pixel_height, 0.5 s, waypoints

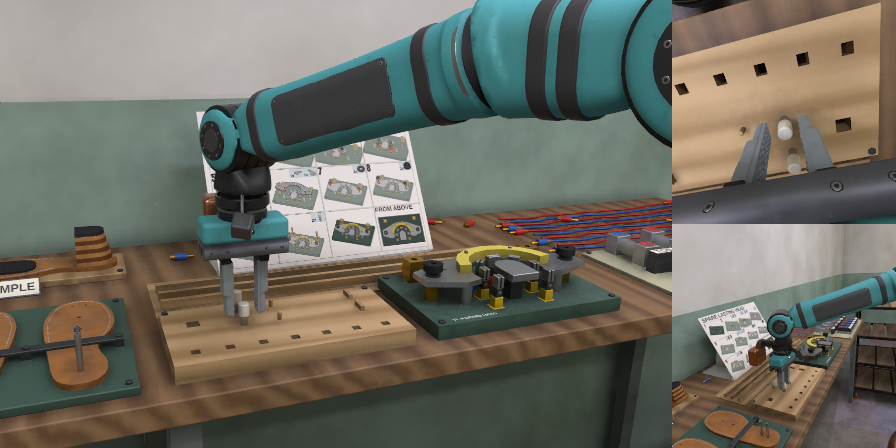R -117 348 814, 0 100 -1, -93 0 -36, 30. Base. Camera 379, 0 28 96, 100 -2 0

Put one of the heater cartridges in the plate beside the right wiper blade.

R243298037500500500470 B500500500
